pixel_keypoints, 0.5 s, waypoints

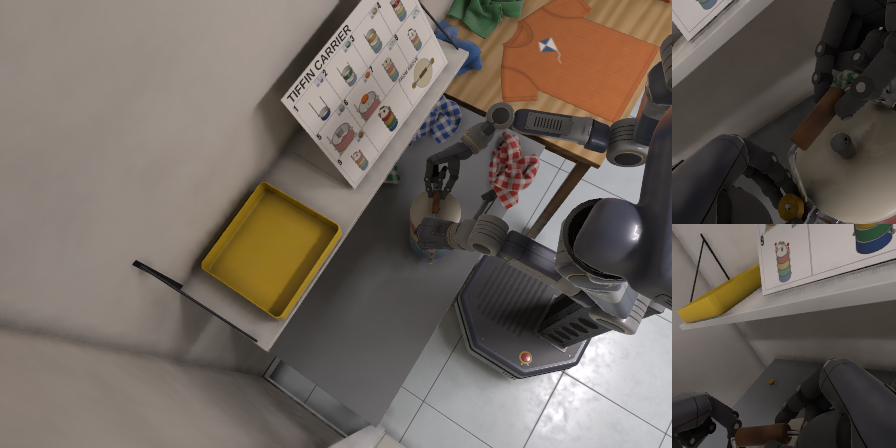R 254 -77 1261, -16 98 14, -96 -19 20, 5, tips 15 32 125, 15 61 126, 7 44 67, -10 42 59, -21 40 54. L 248 37 1269, 13 34 93, 89 38 -26, 15, tips 15 -31 124, 23 -62 125, 6 -60 125, -10 -43 56, -22 -42 50. Base. Camera 1484, -13 -34 -93

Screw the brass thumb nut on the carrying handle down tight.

R608382500603454501596452499t501507498i501494498m500500500r500500500l500500500 L600496500601522501593517498t499485495i499509497m500506497r500500500l500500500 B500500500
